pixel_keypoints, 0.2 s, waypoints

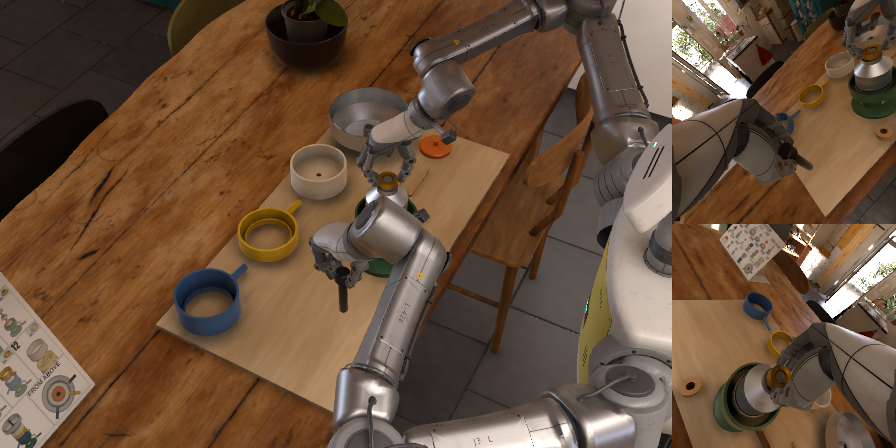R 103 -94 1683, 1 69 72, -100 1 1, 34, tips 14 24 134, 25 75 135, 7 75 135, -11 43 71. L 10 85 1428, 2 69 72, 71 50 -49, 20, tips 15 -31 134, 26 -67 135, 7 -66 136, -11 -47 60. Base. Camera 1396, -1 -69 -72

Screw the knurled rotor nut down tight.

R552360500559428500541429500t501521495i499491498m500491497r500500498 L504500500510578503499567497t495480493i498512496m500508497r500501500 B500500500
